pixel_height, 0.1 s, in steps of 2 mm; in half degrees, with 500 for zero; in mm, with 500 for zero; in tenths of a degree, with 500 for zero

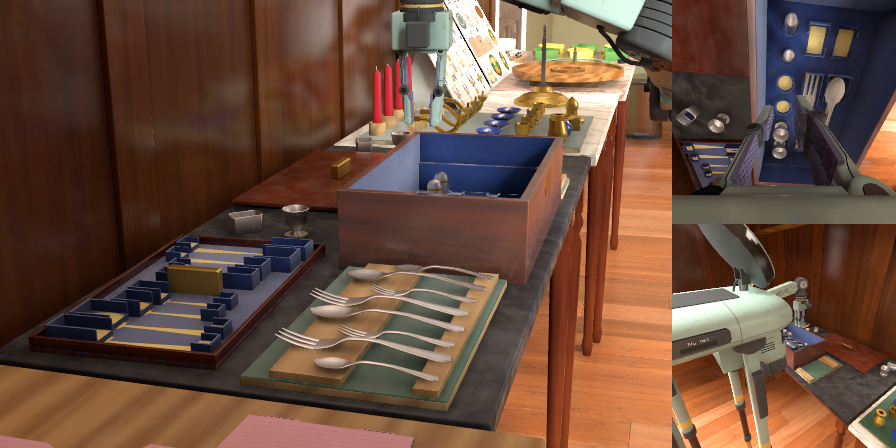R 123 242 1420, 0 100 0, 97 0 -24, 27. Base. Camera 1197, -1 28 96, 100 2 0

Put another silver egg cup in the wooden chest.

R387113478500503500528 B500500500
